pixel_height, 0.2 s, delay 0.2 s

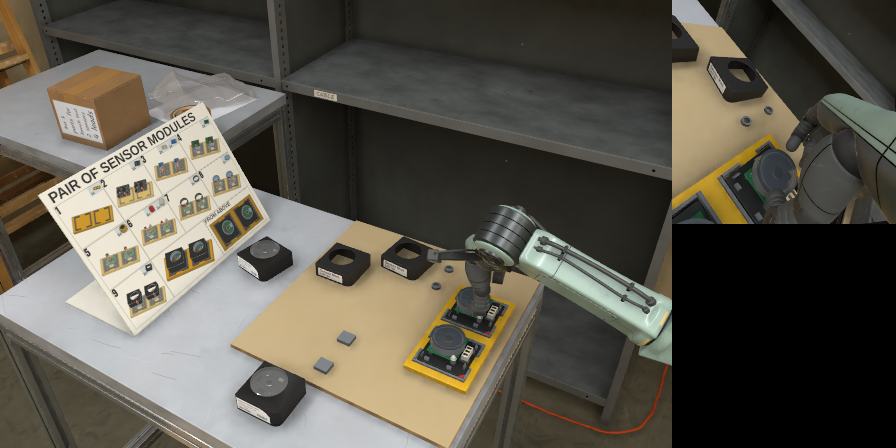R 224 769 855, 0 100 2, 18 -2 98, 34, tips 19 20 135, 21 93 137, 8 52 85, -14 49 75. Base. Camera 829, -2 58 82, 100 3 0

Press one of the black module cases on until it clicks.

R475291066500500500501t501499500i500501500m500500503r500499505
